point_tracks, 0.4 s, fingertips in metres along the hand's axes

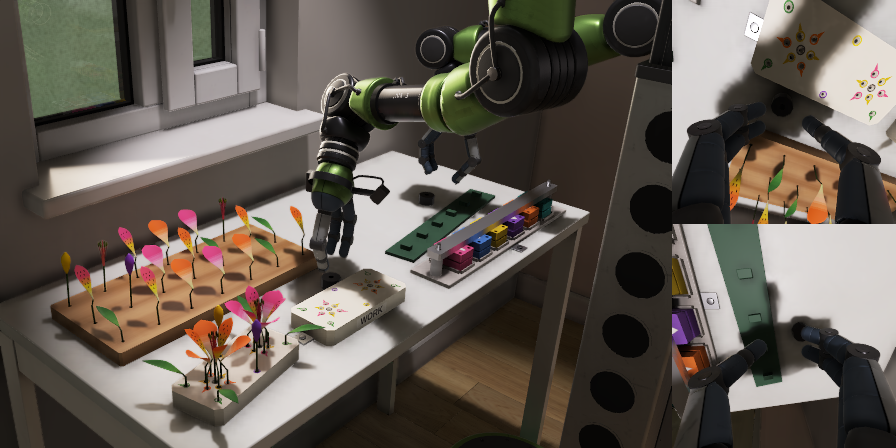R 209 -103 1463, -17 86 49, -81 -41 43, 38, tips 0 -28 145, 12 27 146, -12 27 146. L -8 47 1185, -4 90 43, -37 39 -85, 40, tips 0 29 145, 12 -28 147, -12 -28 147. Base. Camera 608, 4 -90 -43
0: (459.0, 112.0, 1.405)
1: (456.4, 175.2, 1.451)
2: (430.2, 163.9, 1.475)
3 thumb: (0.000, -0.028, 0.145)
4 index: (0.012, 0.027, 0.146)
5 middle: (-0.012, 0.027, 0.146)
10: (332.4, 182.3, 1.134)
11: (322.3, 261.3, 1.160)
12: (336.6, 245.2, 1.211)
13 thumb: (0.000, 0.029, 0.145)
14 index: (0.012, -0.028, 0.147)
15 middle: (-0.012, -0.028, 0.147)
base: (0.000, 0.000, 0.000)

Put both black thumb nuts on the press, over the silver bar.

0: (434.8, 110.3, 1.448)
1: (433.2, 174.3, 1.473)
2: (425.3, 163.6, 1.525)
3 thumb: (0.000, -0.029, 0.145)
10: (332.0, 182.4, 1.134)
11: (321.9, 261.5, 1.160)
12: (336.4, 245.2, 1.211)
